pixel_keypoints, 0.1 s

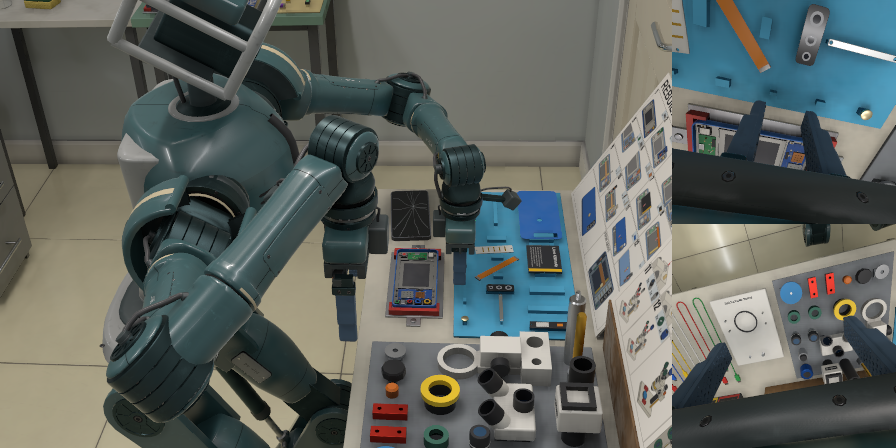R 20 89 1155, 6 82 57, 10 -58 81, 110. L 211 78 1642, 6 82 57, -11 57 -81, 36. Base. Camera 1061, -6 -82 -57

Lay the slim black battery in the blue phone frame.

R511486500 L647471507645582497645531516 B500500500
